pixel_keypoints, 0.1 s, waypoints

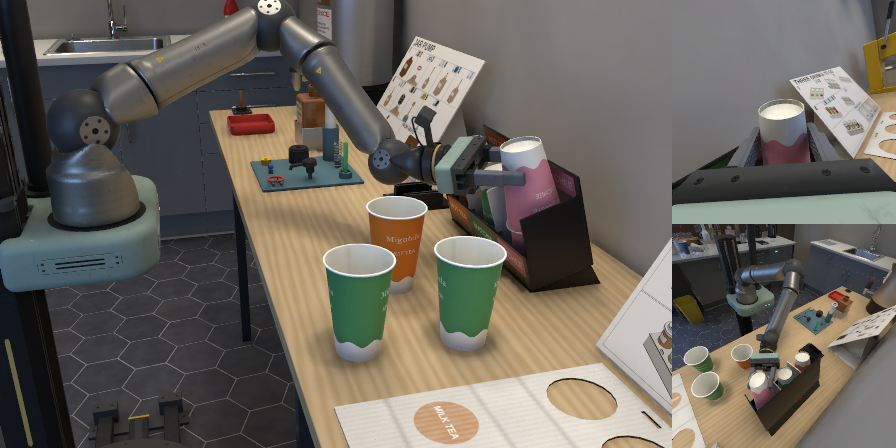R 282 -85 1002, 85 8 -52, -48 53 -70, 60. Camera 502, 0 -92 -39

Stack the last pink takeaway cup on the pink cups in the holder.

R612415503692402502678437506
